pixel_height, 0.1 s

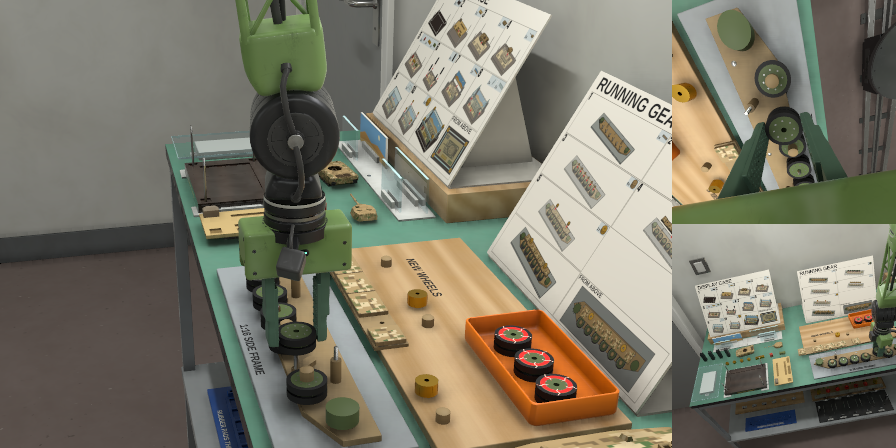R -41 519 913, 0 100 0, -97 0 -25, 41. Base. Camera 580, 0 39 92, 100 0 0

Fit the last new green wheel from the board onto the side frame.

R295341058500500500491 B500500500
